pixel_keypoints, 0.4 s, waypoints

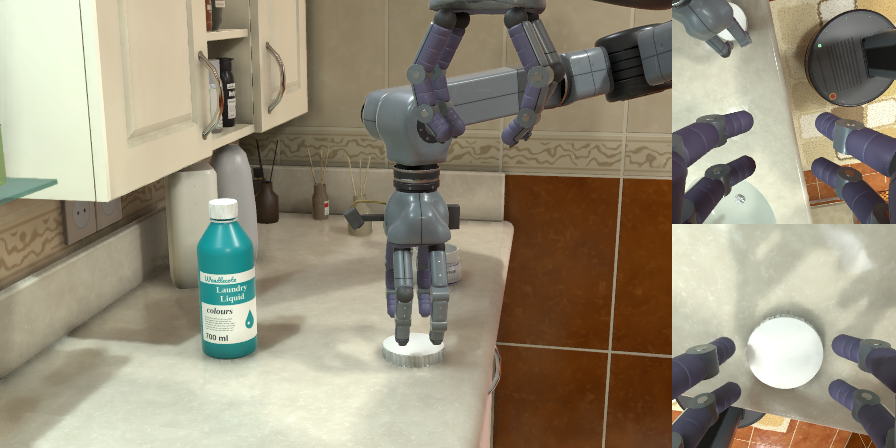R 105 126 1160, 1 97 24, -4 -24 97, 82, tips 22 -50 176, 22 51 175, -22 50 176, -22 -50 175. L 152 -102 896, 1 97 24, 90 10 -43, 52, tips 22 35 176, 22 -36 176, -22 -35 176, -22 35 176. Camera 1340, -1 -97 -24

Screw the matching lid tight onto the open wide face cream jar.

R578493496582641498572605495t500500500i500500500m500501500r500499500 L649173500677353502614348500t500500500i500500500m500500500r500499499
